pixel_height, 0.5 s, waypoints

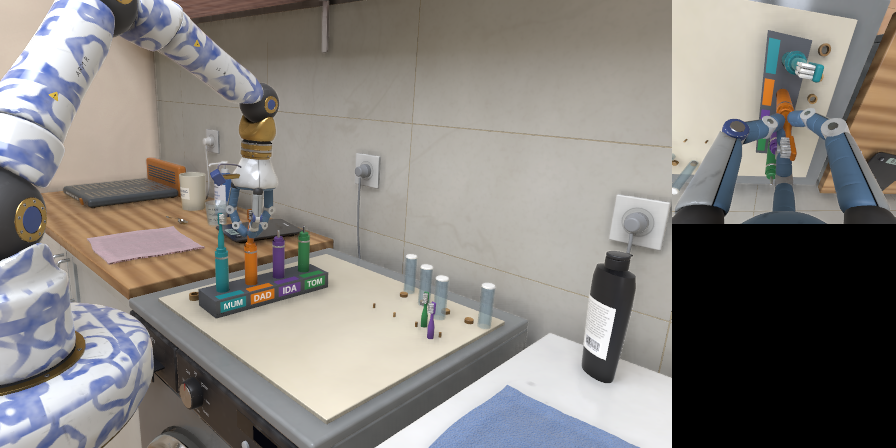R -161 284 980, -7 100 0, -34 -2 94, 4, tips 0 -7 144, 11 7 146, -9 5 145. Base. Camera 441, 1 26 97, 100 -3 0

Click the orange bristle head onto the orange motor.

R251231155499500500532t500527479i464479466m534480467 B500500500
